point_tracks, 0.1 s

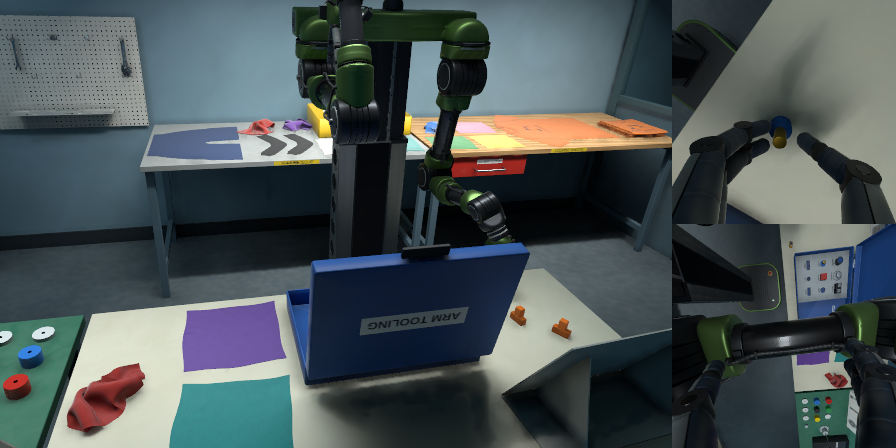R 1 -407 1265, -3 90 44, 21 44 -87, 126, tips 0 -75 146, 12 74 147, -12 74 147. L 482 172 1536, -4 90 44, 76 31 -57, 28, tips 0 23 145, 12 -23 146, -12 -22 146. Base. Camera 864, 3 -90 -44
0: (336.9, 10.4, 1.212)
1: (329.3, 57.5, 1.329)
2: (341.8, 66.8, 1.202)
3: (0.000, -0.075, 0.146)
4: (0.012, 0.074, 0.147)
5: (-0.012, 0.074, 0.147)
10: (499.4, 244.9, 1.483)
11: (499.8, 282.2, 1.522)
12: (485.0, 276.3, 1.550)
13: (0.000, 0.023, 0.145)
14: (0.012, -0.023, 0.146)
15: (-0.012, -0.022, 0.146)
base: (0.000, 0.000, 0.000)

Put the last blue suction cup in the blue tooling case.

0: (336.8, 10.4, 1.212)
1: (329.3, 57.5, 1.329)
2: (341.7, 66.7, 1.202)
10: (499.0, 246.2, 1.485)
11: (499.9, 283.6, 1.524)
12: (484.1, 277.3, 1.553)
13: (0.000, 0.025, 0.145)
14: (0.012, -0.024, 0.146)
15: (-0.012, -0.023, 0.146)
